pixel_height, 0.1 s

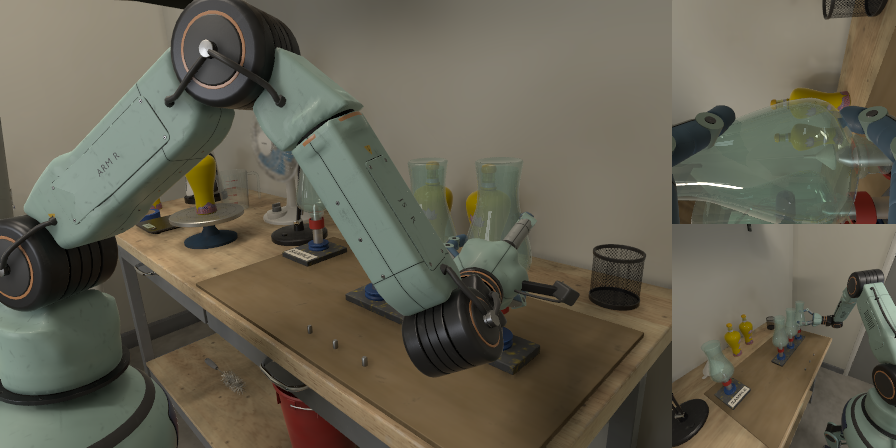R 224 236 609, 51 -1 86, -47 84 28, 92, tips 0 -50 147, 45 29 147, -50 30 146. Base. Camera 419, -2 29 96, 100 7 0

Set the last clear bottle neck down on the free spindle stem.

R502251175500500500485t499511499i464490492m539485492 B500500500
